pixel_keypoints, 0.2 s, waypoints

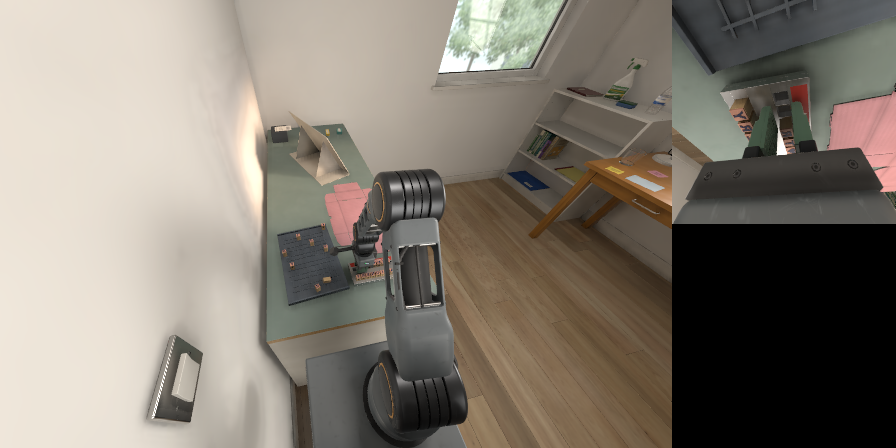R 93 157 837, 0 69 72, -21 -70 68, 21. Base. Head -11 46. Camera 746, 0 -70 -72

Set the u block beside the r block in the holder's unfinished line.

R526529494526569490522551499 B500500500 E500500
